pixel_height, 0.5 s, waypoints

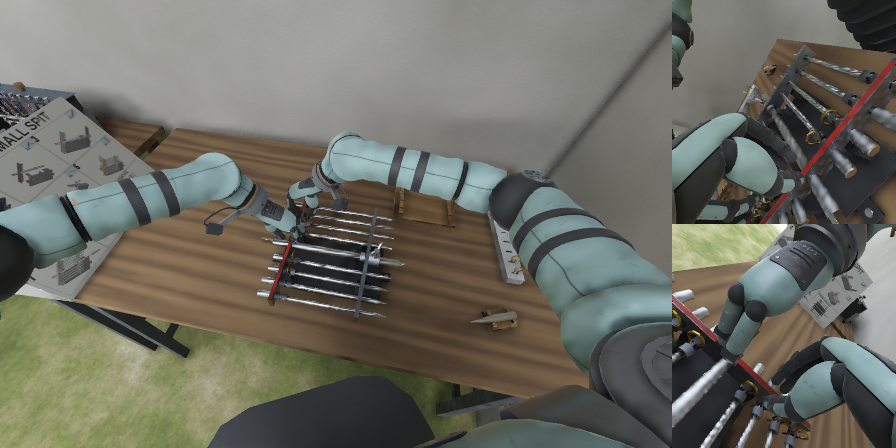R -66 486 417, 0 100 0, -98 0 21, 13, tips 13 26 105, 18 52 105, 3 52 106. L -98 496 357, 4 98 18, -98 1 20, 12, tips 13 -26 105, 17 -51 106, 3 -51 106. Base. Camera 613, 2 78 63, 100 -2 0

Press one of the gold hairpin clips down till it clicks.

R310193126499504499501t500500500i500500500m500500500 L291216126520504484489t500491497i500508498m500504499
